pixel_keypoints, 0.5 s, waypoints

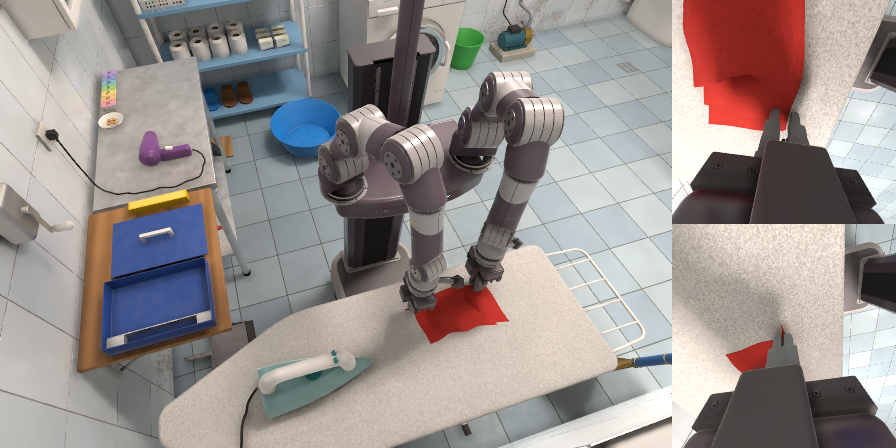R 207 217 1051, 3 57 82, -22 -80 56, 2. L 389 164 1095, 5 65 76, -23 -73 64, 15. Base. Camera 1118, -2 -57 -82

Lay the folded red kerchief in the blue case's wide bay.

R583591500579628498575613502 L651554483634574495645604480 B500500500
